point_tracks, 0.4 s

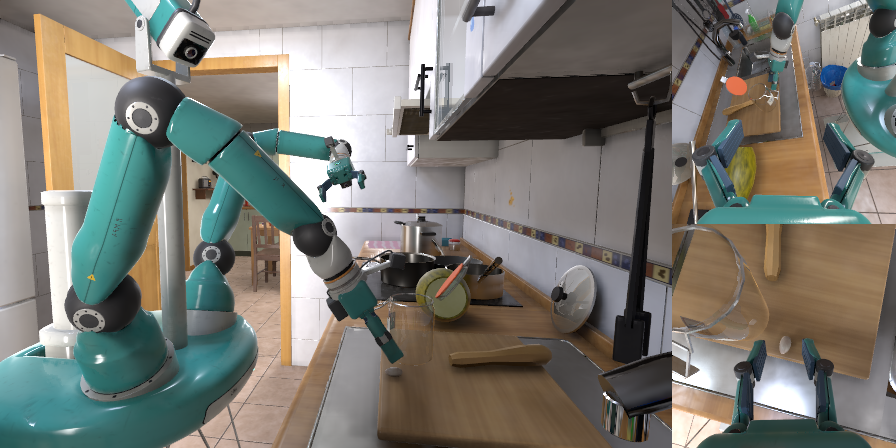R 91 209 634, 54 83 16, 13 10 -99, 46. L 15 -82 959, 1 62 -79, -92 31 23, 96. Camera 1247, 0 -100 -10
0: (350.6, 288.7, 0.616)
1: (382.6, 336.5, 0.667)
2: (393.0, 352.9, 0.602)
10: (340.0, 168.4, 1.054)
11: (320.6, 198.7, 0.973)
12: (361.7, 184.1, 0.946)

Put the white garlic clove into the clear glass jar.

0: (355.9, 306.7, 0.620)
1: (387.3, 353.4, 0.670)
2: (398.1, 371.2, 0.605)
10: (340.1, 168.5, 1.054)
11: (320.7, 198.7, 0.973)
12: (361.9, 184.1, 0.946)
